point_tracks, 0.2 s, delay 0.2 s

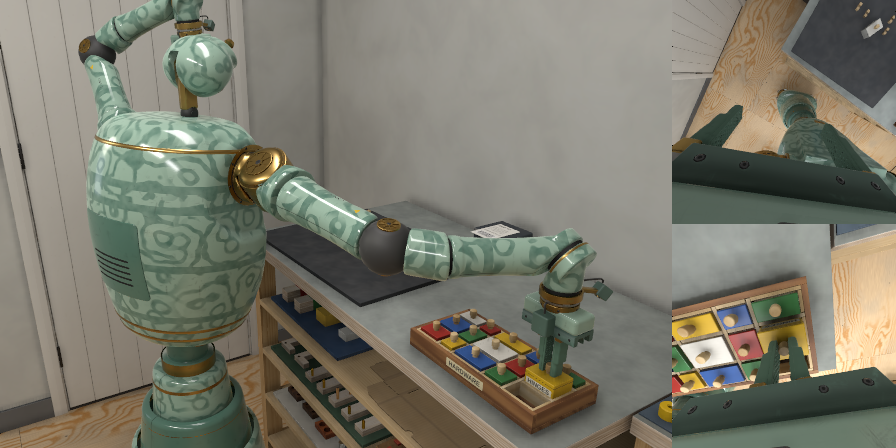R 374 247 1056, 1 94 35, 51 30 -81, 14. L -362 -372 1592, 7 91 41, 78 21 -59, 110. Base. Camera 680, -1 -94 -34
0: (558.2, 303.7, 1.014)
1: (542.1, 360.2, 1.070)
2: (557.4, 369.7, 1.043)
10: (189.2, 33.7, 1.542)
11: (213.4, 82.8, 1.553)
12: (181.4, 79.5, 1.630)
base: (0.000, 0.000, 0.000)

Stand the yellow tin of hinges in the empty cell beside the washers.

0: (557.4, 309.4, 1.018)
1: (544.5, 367.4, 1.068)
2: (553.6, 373.1, 1.052)
